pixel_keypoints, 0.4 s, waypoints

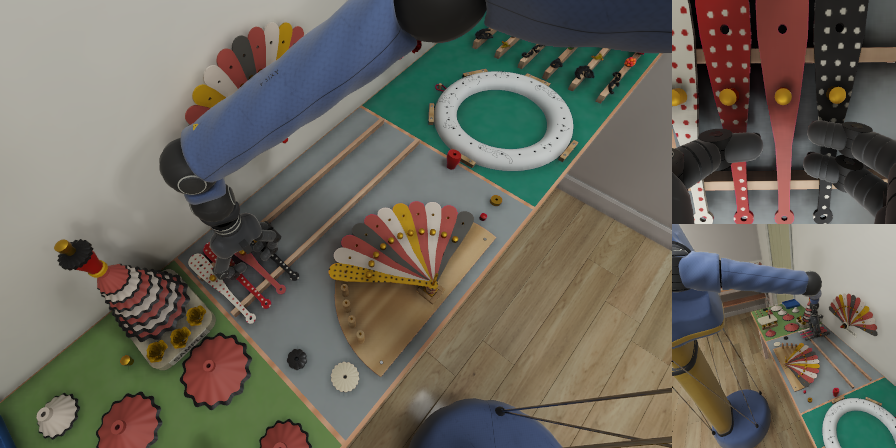R -201 89 893, 8 50 86, 74 -61 29, 35, tips 0 -29 159, 15 29 160, -15 28 161. Base. Camera 1590, -8 -51 -86

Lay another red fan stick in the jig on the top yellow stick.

R402520517410563517423547513t500505500i500492500m500491500 B500500500
